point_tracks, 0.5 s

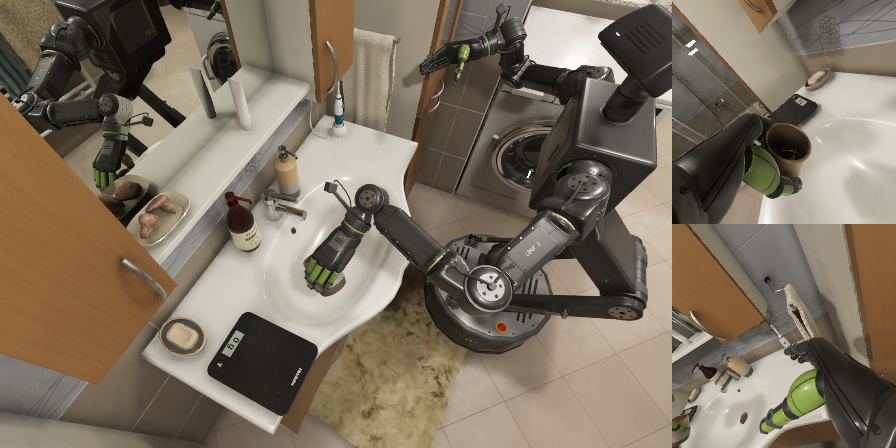R 304 -447 1036, -61 79 -5, -71 -51 49, 96, tips 15 -12 123, 21 106 124, 4 106 125, -13 107 122, -28 104 102. L -35 116 866, -20 65 73, 62 -49 61, 62, tips 15 -9 125, 21 -84 125, 4 -88 125, -13 -89 122, -28 -82 109. Camera 884, -2 -56 -83
0: (462.5, 39.5, 1.042)
1: (455.6, 76.9, 1.008)
2: (422.1, 65.0, 1.065)
3: (0.015, -0.012, 0.123)
4: (0.021, 0.106, 0.124)
5: (0.004, 0.106, 0.125)
6: (-0.013, 0.107, 0.122)
7: (-0.028, 0.104, 0.102)
10: (329.9, 240.2, 0.778)
11: (331.2, 260.9, 0.891)
12: (309.4, 280.2, 0.841)
13: (0.015, -0.009, 0.125)
14: (0.021, -0.084, 0.125)
15: (0.004, -0.088, 0.125)
16: (-0.013, -0.089, 0.122)
17: (-0.028, -0.082, 0.109)

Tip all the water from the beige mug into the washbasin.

0: (462.6, 39.5, 1.042)
1: (455.7, 76.9, 1.008)
2: (422.1, 65.0, 1.064)
10: (327.0, 223.6, 0.820)
11: (336.6, 258.8, 0.903)
12: (315.3, 269.1, 0.866)
13: (0.016, -0.045, 0.118)
14: (0.020, -0.065, 0.123)
15: (0.004, -0.078, 0.124)
16: (-0.013, -0.084, 0.122)
17: (-0.028, -0.081, 0.109)
